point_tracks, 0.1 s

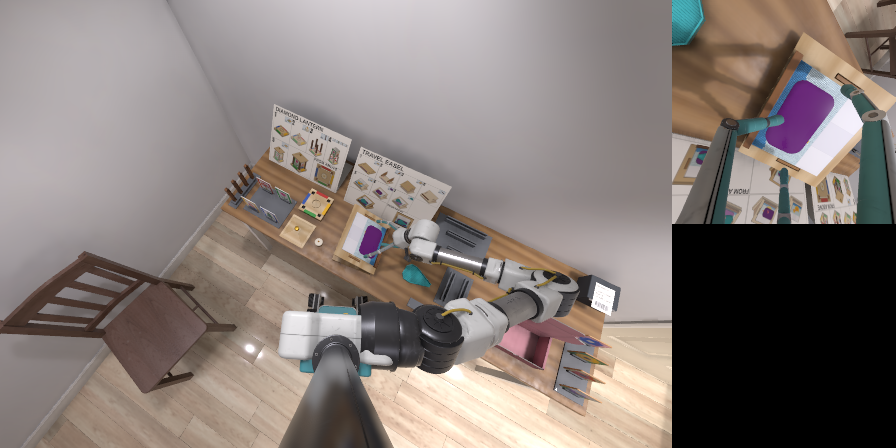R 202 87 1186, -37 19 91, -85 -46 -26, 124, tips 0 -7 199, 87 50 199, -86 50 199. Base. Camera 1235, -1 -36 -93
0: (396.0, 238.7, 1.077)
1: (393.3, 249.5, 1.204)
2: (367.0, 235.3, 1.167)
3: (0.000, -0.007, 0.199)
4: (0.087, 0.050, 0.199)
5: (-0.086, 0.050, 0.199)
base: (0.000, 0.000, 0.000)

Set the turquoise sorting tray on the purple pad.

0: (397.9, 240.8, 1.071)
1: (394.0, 249.0, 1.197)
2: (371.8, 238.9, 1.169)
3: (0.000, -0.047, 0.200)
4: (0.051, 0.029, 0.201)
5: (-0.051, 0.030, 0.201)
